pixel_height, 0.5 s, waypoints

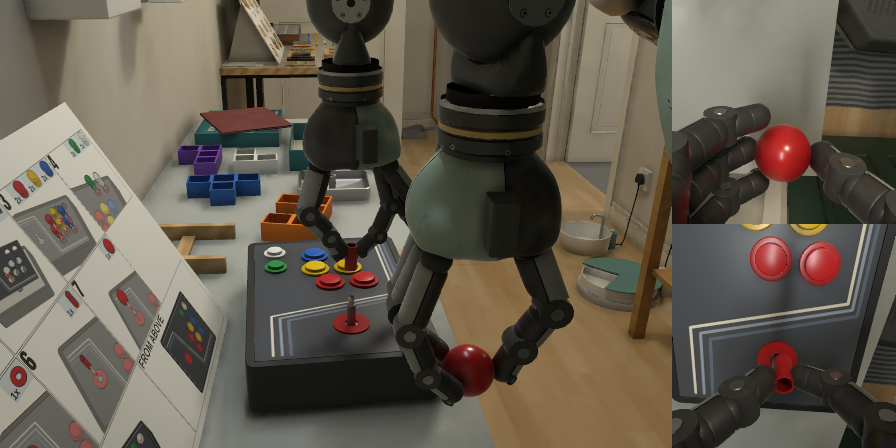R 14 270 598, 1 100 0, 96 -1 28, 6, tips 0 -13 144, 23 84 143, 0 11 146, -23 78 145. L 88 251 364, 0 100 -1, 100 0 0, 29, tips 0 24 145, 23 -17 146, 0 -23 148, -23 -16 146. Base. Camera 404, 0 38 92, 100 1 0

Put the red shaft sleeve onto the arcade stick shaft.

R352260128499500500494t500514494i500505496m500479490r500500500 L469358154500500500485t500494498i500500500m500508498r500500500 B500500500
